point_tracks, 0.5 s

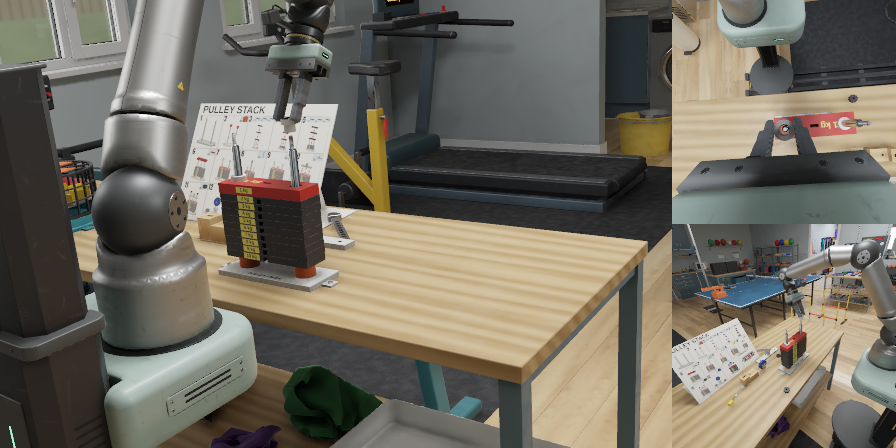R -85 -192 1385, -20 97 -10, -80 -10 59, 28. Base. Camera 1294, -9 -95 -28
0: (300.6, 48.0, 1.397)
1: (297.1, 113.7, 1.371)
2: (276.3, 113.1, 1.399)
base: (0.000, 0.000, 0.000)

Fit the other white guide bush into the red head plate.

0: (301.3, 54.0, 1.401)
1: (291.7, 119.4, 1.382)
2: (283.0, 119.1, 1.394)
